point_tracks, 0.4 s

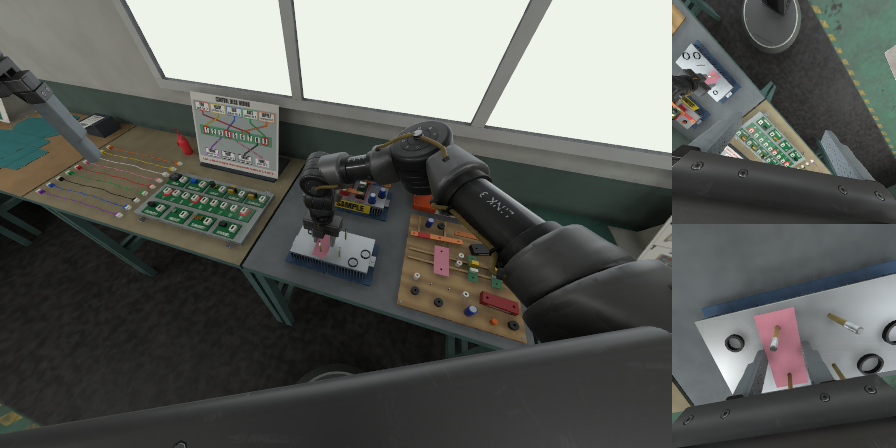R -39 55 767, 0 61 79, 95 24 -18, 47. L -366 -75 274, 0 61 79, -94 28 -22, 110. Base. Camera 1532, 0 -61 -79
0: (321.6, 216.8, 0.672)
1: (313.9, 237.1, 0.773)
2: (332.8, 242.1, 0.761)
10: (-133.9, 31.7, 0.179)
11: (-42.5, 172.1, 0.260)
12: (91.8, 148.5, 0.288)
base: (0.000, 0.000, 0.000)

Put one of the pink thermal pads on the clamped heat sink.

0: (321.6, 216.9, 0.672)
1: (312.5, 236.7, 0.774)
2: (334.2, 242.5, 0.760)
10: (-133.4, 31.9, 0.179)
11: (-42.3, 172.1, 0.260)
12: (91.9, 148.5, 0.288)
